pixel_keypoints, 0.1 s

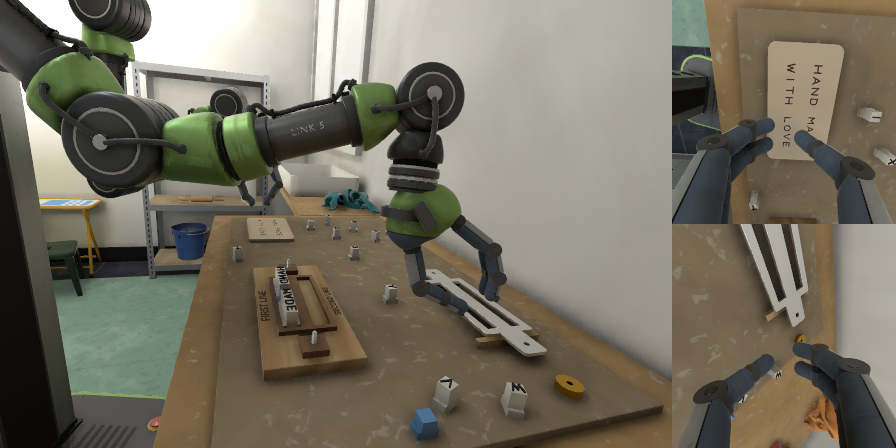R 165 86 409, 55 84 3, 83 -54 -15, 20, tips 0 -19 146, 12 18 147, -12 18 146. L -196 -64 860, -8 96 27, 97 1 24, 22, tips 0 20 146, 12 -19 147, -12 -19 146. Base. Camera 1080, 7 -96 -27

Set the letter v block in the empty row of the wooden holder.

R601484452619630482656626421i500500500m500500500 L424391500429462499416461501t500500501i500500500m500500500 B500500500
